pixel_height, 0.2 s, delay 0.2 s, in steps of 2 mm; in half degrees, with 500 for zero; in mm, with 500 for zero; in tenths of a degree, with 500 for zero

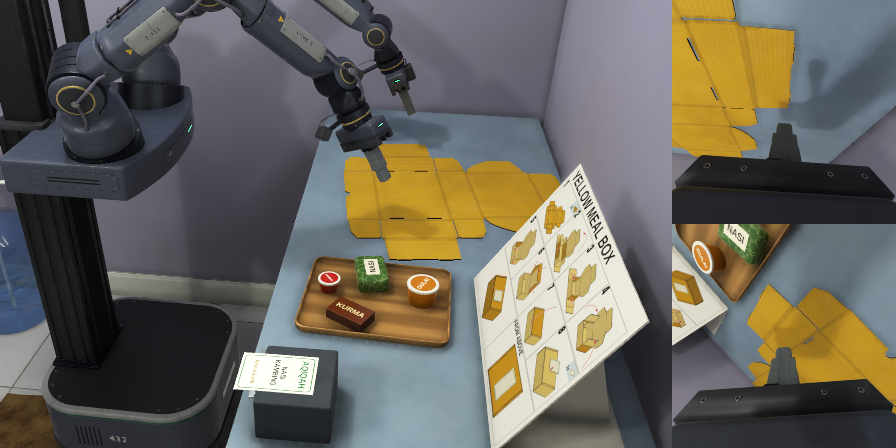R 109 662 1258, 46 87 -18, -62 46 63, 0. L 204 686 1670, 42 91 0, 2 -1 100, 0. Base. Camera 1593, 1 53 85, 100 -2 0

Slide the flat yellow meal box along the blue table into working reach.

R428195449485463485501 L433136424500496482500 B500500500
